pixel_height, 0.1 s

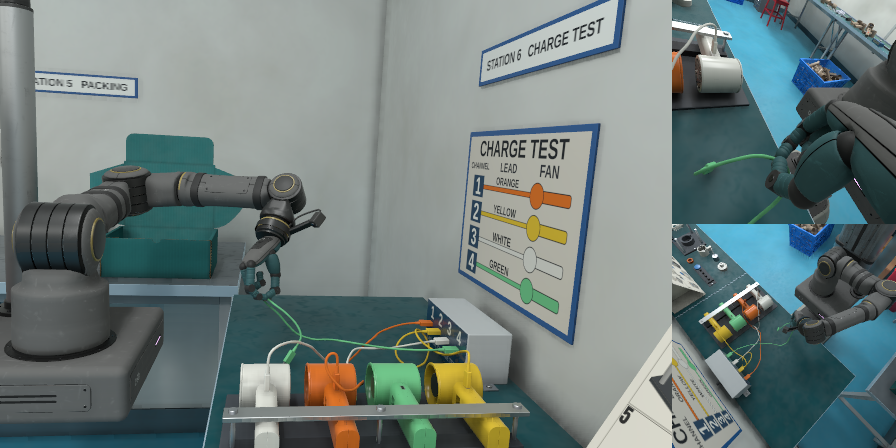R -105 259 854, 24 94 -22, -68 0 -74, 0, tips 14 33 91, 16 43 93, 6 38 53. Base. Camera 356, 1 14 99, 100 -5 0

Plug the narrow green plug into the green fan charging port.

R264315064498510498501t501508496i502492495m500500500 B500500500
